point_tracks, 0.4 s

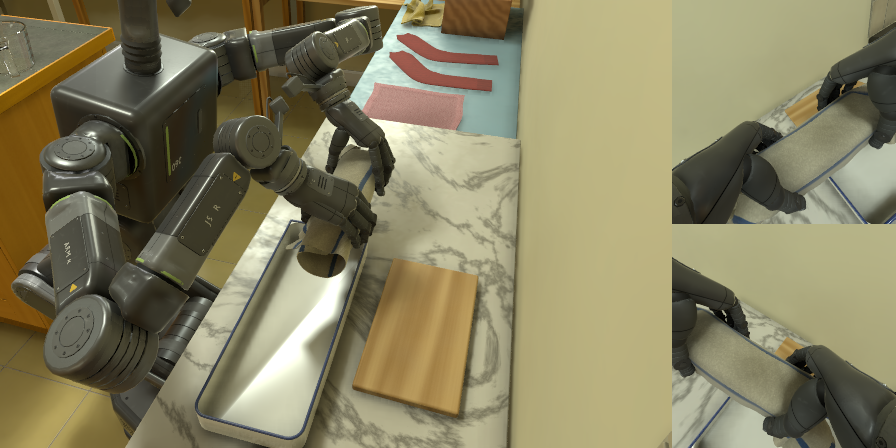R 2 0 846, 7 57 82, 99 7 -14, 71, tips 16 3 124, 21 90 125, 4 87 126, -12 85 122, -28 84 109. L 35 -77 934, -7 89 46, -91 -24 34, 76, tips 15 0 125, 21 -98 127, 4 -84 127, -12 -85 121, -27 -87 109. Base. Camera 1528, 0 -76 -65
0: (330.1, 174.9, 0.747)
1: (308.5, 220.9, 0.852)
2: (364.2, 225.1, 0.839)
3: (0.016, 0.003, 0.124)
4: (0.021, 0.090, 0.125)
5: (0.004, 0.087, 0.126)
6: (-0.012, 0.085, 0.122)
7: (-0.028, 0.084, 0.109)
10: (360.5, 113.9, 0.879)
11: (330.2, 174.4, 0.950)
12: (379.8, 185.9, 0.918)
13: (0.015, 0.000, 0.125)
14: (0.021, -0.098, 0.127)
15: (0.004, -0.084, 0.127)
16: (-0.012, -0.085, 0.121)
17: (-0.027, -0.087, 0.109)
base: (0.000, 0.000, 0.000)

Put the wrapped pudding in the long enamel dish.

0: (298.3, 214.5, 0.681)
1: (283.0, 260.1, 0.783)
2: (333.3, 264.1, 0.774)
3: (0.016, 0.017, 0.124)
4: (0.021, 0.083, 0.125)
5: (0.004, 0.082, 0.124)
6: (-0.012, 0.084, 0.121)
10: (334.5, 142.0, 0.814)
11: (308.0, 205.9, 0.882)
12: (352.4, 217.1, 0.855)
13: (0.016, -0.010, 0.126)
14: (0.021, -0.099, 0.127)
15: (0.004, -0.075, 0.125)
16: (-0.012, -0.084, 0.121)
